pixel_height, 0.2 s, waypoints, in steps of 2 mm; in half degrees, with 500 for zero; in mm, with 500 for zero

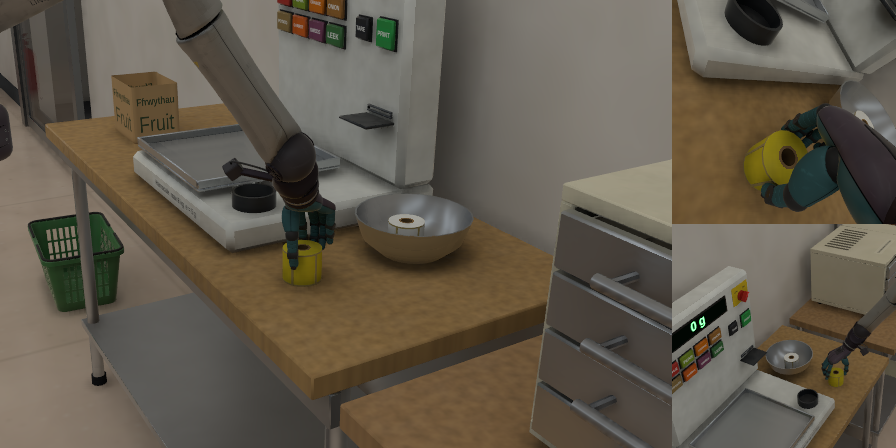R -48 564 1255, 0 100 0, 23 0 97, 65, tips 16 12 125, 21 95 127, 4 89 126, -12 89 121, -27 88 109. Camera 1474, 1 38 93, 100 -2 0

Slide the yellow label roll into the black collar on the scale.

R299252455500500500483t500525496i500489501m501482498r500498500l500501500
